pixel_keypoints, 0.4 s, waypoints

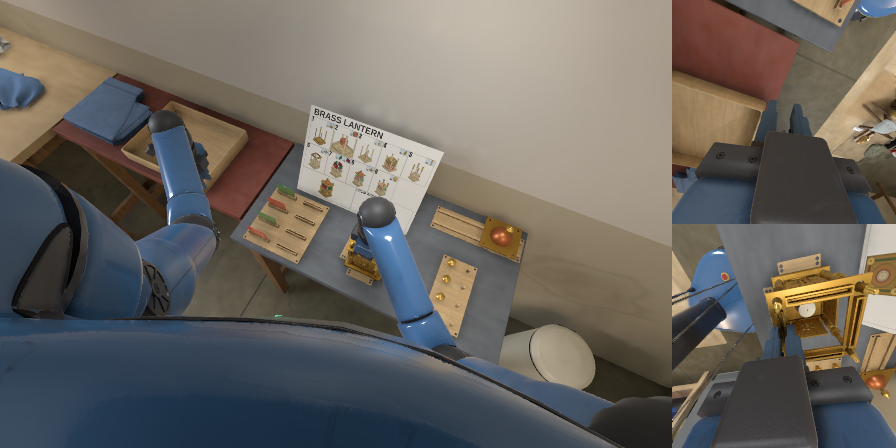R 85 77 829, 1 43 90, 44 -81 39, 10. L -403 -132 920, -1 45 89, -26 86 -43, 22. Base. Camera 932, 0 -45 -89

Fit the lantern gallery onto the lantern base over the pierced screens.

R532524547528552544530542539 L350395500364442500370426500 B500500500
